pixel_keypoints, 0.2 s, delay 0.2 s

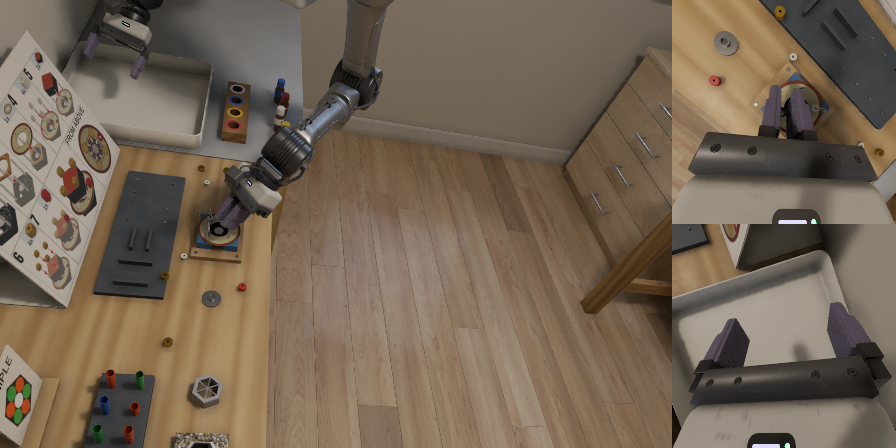R -506 -365 1199, -40 92 -3, -90 -39 -20, 94. L -207 -10 1018, -67 72 17, -61 -67 42, 11. Base. Camera 1657, 23 -66 -71

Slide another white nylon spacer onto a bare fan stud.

R299187500 L430439522388500520394513522 B500500500
